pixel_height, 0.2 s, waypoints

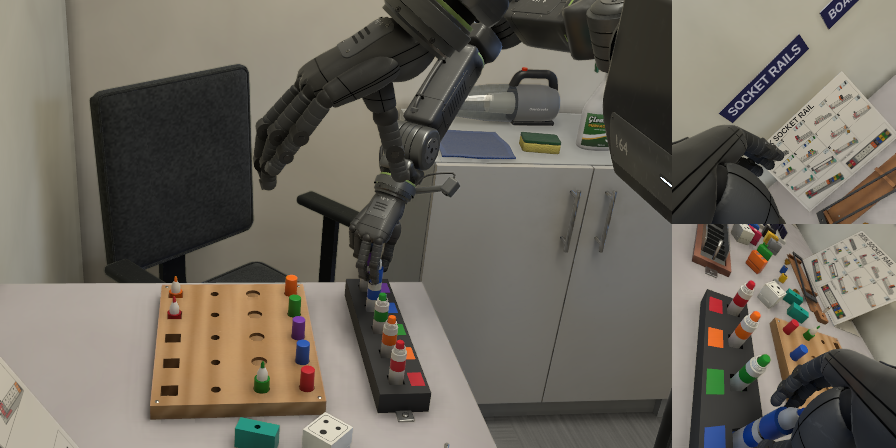R 111 620 1129, 1 100 1, -54 1 -84, 27, tips 12 19 105, 20 60 106, 6 59 105, -8 34 54, -18 33 48. L 16 233 578, 0 100 0, 99 0 13, 81, tips 13 10 103, 18 -89 104, 3 -90 105, -11 -90 102, -24 -88 86. Base. Camera 720, 3 43 90, 100 -7 0

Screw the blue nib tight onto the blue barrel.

R375269101499457500501t500500500i500500500m500500500r500500501l500500501 L334167486500500500500 B500500500
